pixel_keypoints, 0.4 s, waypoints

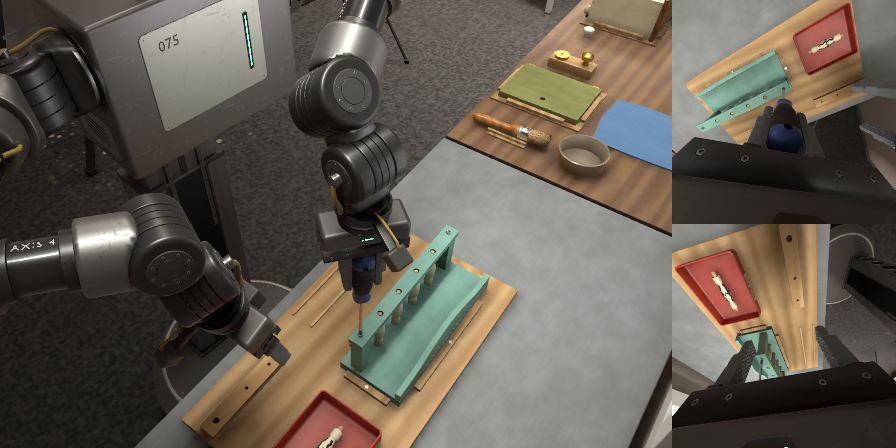R -111 161 832, 21 46 86, -79 -44 42, 84. L 35 73 811, 2 67 74, -97 18 -14, 32. Base. Camera 925, -2 -67 -74

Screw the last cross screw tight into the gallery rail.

R390628499449700500395642499 L524491504516574513529584494
